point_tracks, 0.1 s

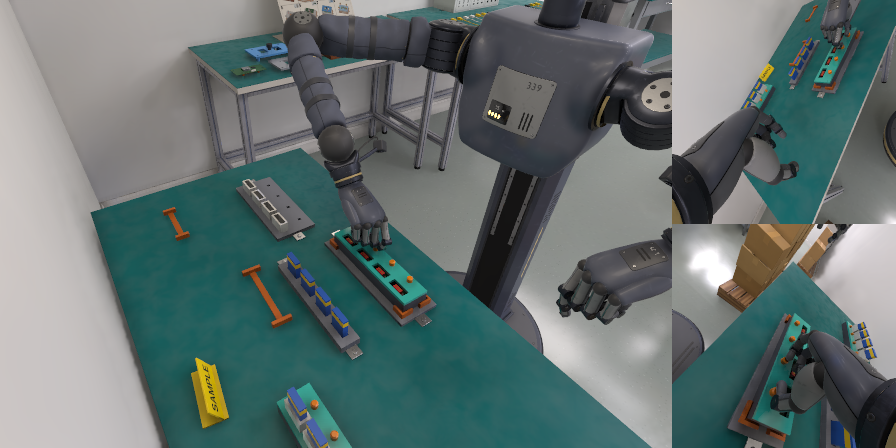R 71 41 889, 0 79 61, 56 51 -66, 21, tips 16 22 105, 17 72 107, 6 44 74, -10 40 66, -21 39 60. L 354 120 582, 0 77 64, 100 1 -1, 27, tips 15 -18 124, 15 -76 125, 7 -43 74, -10 -40 66, -21 -39 59. Base. Camera 646, 1 -77 -64
0: (370.8, 195.5, 0.815)
1: (362.3, 236.8, 0.903)
2: (373.8, 247.1, 0.876)
3: (0.016, 0.022, 0.105)
4: (0.017, 0.072, 0.107)
5: (0.006, 0.044, 0.074)
6: (-0.010, 0.040, 0.066)
7: (-0.021, 0.039, 0.060)
10: (625.1, 246.1, 0.505)
11: (603.6, 308.9, 0.582)
12: (569.9, 308.4, 0.582)
13: (0.015, -0.018, 0.124)
14: (0.015, -0.076, 0.125)
15: (0.007, -0.043, 0.074)
16: (-0.010, -0.040, 0.066)
17: (-0.021, -0.039, 0.059)
base: (0.000, 0.000, 0.000)

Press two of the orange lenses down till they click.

0: (369.0, 204.9, 0.834)
1: (359.1, 242.2, 0.926)
2: (374.3, 256.2, 0.891)
3: (0.017, 0.017, 0.110)
4: (0.014, 0.087, 0.113)
10: (622.7, 248.0, 0.504)
11: (601.8, 310.5, 0.581)
12: (568.0, 310.0, 0.582)
17: (-0.022, -0.039, 0.060)
